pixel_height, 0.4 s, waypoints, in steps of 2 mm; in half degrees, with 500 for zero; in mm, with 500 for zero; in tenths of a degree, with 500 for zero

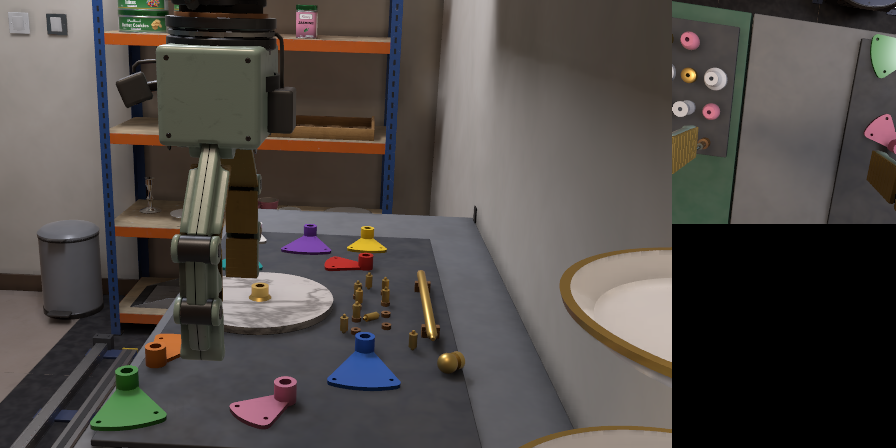R -93 271 631, 0 100 0, 5 0 100, 176. Base. Camera 1293, 1 28 96, 100 -3 0

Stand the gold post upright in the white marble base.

R224311511500500500501 B500553500
